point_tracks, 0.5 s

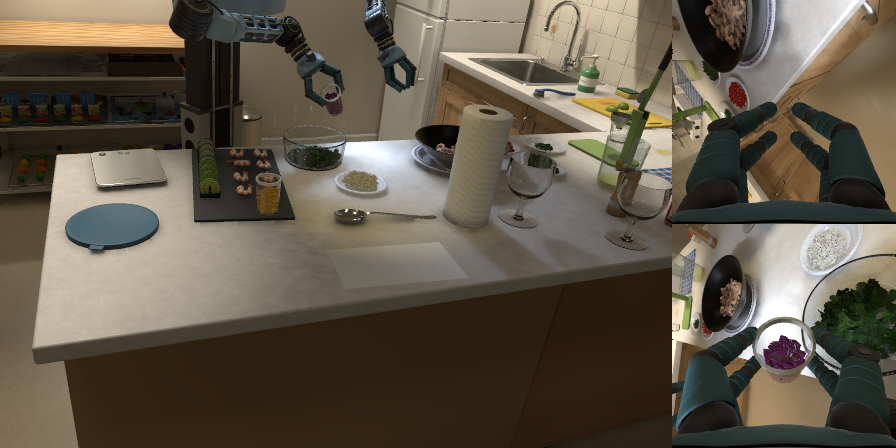R -15 -380 1714, 59 80 13, -79 60 -11, 49, tips 19 -32 130, 19 33 131, -19 33 131, -19 -32 131. L 232 -466 1957, 44 88 17, -75 26 60, 15, tips 19 16 131, 19 -15 131, -19 -16 131, -19 15 131. Base. Camera 1570, 9 -88 -47
0: (305.8, 59.8, 1.699)
1: (339.3, 87.1, 1.718)
2: (320.5, 100.7, 1.710)
3: (0.019, -0.032, 0.130)
4: (0.019, 0.033, 0.131)
5: (-0.019, 0.033, 0.131)
6: (-0.019, -0.032, 0.131)
10: (389.0, 51.0, 1.937)
11: (400.0, 86.3, 1.968)
12: (408.5, 82.1, 1.947)
13: (0.019, 0.016, 0.131)
14: (0.019, -0.015, 0.131)
15: (-0.019, -0.016, 0.131)
16: (-0.019, 0.015, 0.131)
base: (0.000, 0.000, 0.000)

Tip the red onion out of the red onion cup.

0: (296.2, 71.5, 1.653)
1: (333.5, 91.8, 1.693)
2: (320.9, 105.2, 1.712)
3: (0.019, -0.027, 0.130)
4: (0.019, 0.022, 0.130)
5: (-0.019, 0.023, 0.129)
6: (-0.019, -0.023, 0.129)
10: (389.0, 51.0, 1.937)
11: (400.0, 86.3, 1.968)
12: (408.5, 82.2, 1.947)
14: (0.019, -0.016, 0.131)
16: (-0.019, 0.016, 0.131)
